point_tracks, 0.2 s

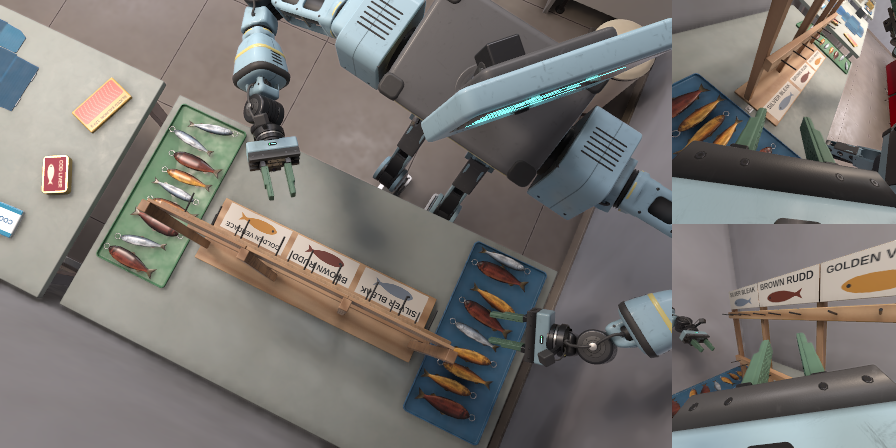R -116 -68 1111, 23 89 -38, -96 16 -21, 35. L 361 235 1182, -81 -7 59, 3 -100 -8, 48. Base. Camera 1447, 0 -19 -98
0: (270.2, 143.8, 1.156)
1: (293.4, 189.1, 1.116)
2: (267.7, 193.0, 1.105)
10: (550.2, 337.3, 1.112)
11: (495.4, 311.9, 1.179)
12: (493.9, 341.5, 1.185)
base: (0.000, 0.000, 0.000)

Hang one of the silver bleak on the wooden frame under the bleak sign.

0: (263.6, 141.8, 1.177)
1: (277.3, 190.6, 1.141)
2: (252.2, 192.6, 1.143)
10: (542.3, 331.0, 1.151)
11: (486.2, 313.7, 1.209)
12: (489.9, 340.7, 1.224)
